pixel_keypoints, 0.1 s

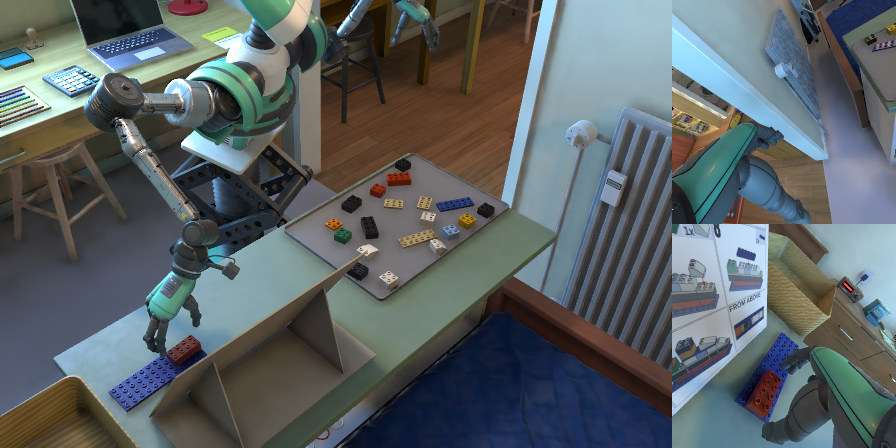R -318 224 1386, -1 77 64, -63 49 -60, 78, tips 15 0 124, 23 93 125, 6 93 125, -10 40 66, -21 39 59. L 233 -541 2064, -1 77 64, -92 -25 29, 96, tips 15 12 123, 21 -106 124, 4 -106 125, -13 -107 122, -28 -104 102. Base. Camera 1115, 1 -77 -64

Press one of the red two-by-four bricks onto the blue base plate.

R335601500363644499323684501t500500500i500501501m500500500r500500500l500500500 L580172500 B500500500
